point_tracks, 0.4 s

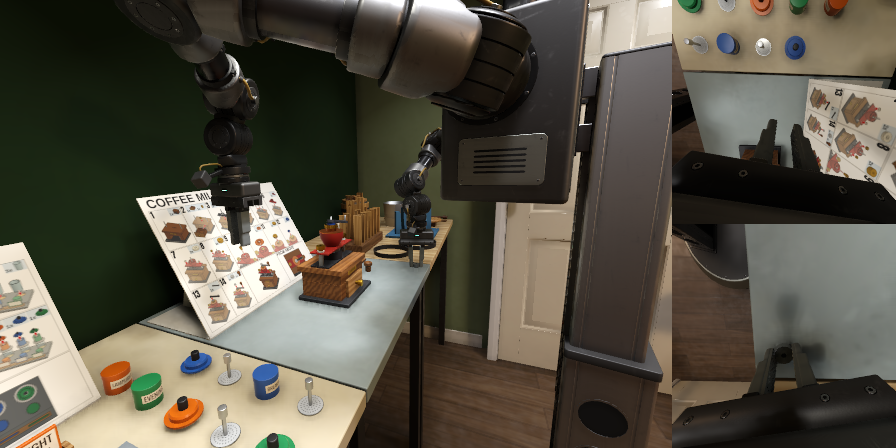R 285 139 1090, 4 98 20, -98 0 19, 23. L -204 33 652, 5 98 20, -80 -8 59, 21. Base. Camera 1227, -4 -98 -19
0: (415.5, 229.3, 1.066)
1: (421.3, 262.3, 1.086)
2: (408.9, 262.0, 1.094)
10: (233.1, 181.7, 0.629)
11: (233.6, 237.3, 0.664)
12: (245.5, 239.4, 0.640)
base: (0.000, 0.000, 0.000)

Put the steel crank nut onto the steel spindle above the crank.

0: (408.2, 214.7, 1.039)
1: (413.0, 248.9, 1.059)
2: (403.3, 248.8, 1.065)
